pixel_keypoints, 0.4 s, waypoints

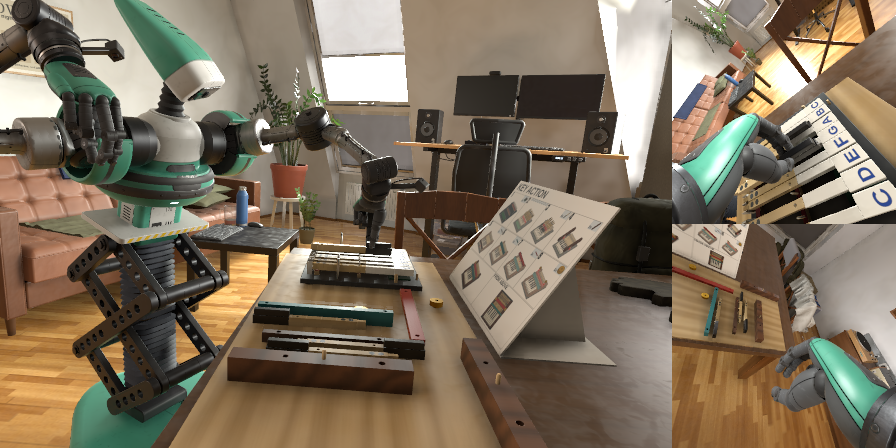R -357 -105 666, -4 98 20, 84 14 -53, 21, tips 15 29 125, 24 65 126, 7 65 126, -10 40 66, -21 39 60. L 91 45 1114, -11 96 25, -2 25 -97, 6, tips 15 -37 124, 24 -58 125, 7 -58 125, -10 -42 56, -22 -41 51. Base. Camera 352, 5 -98 -20

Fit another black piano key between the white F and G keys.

R259272500256394502273397498t500500500i500500500r500500499l499500500 L541461502535531505534528499t502483494i498508497m499509496r500500500l501501501 B500500500
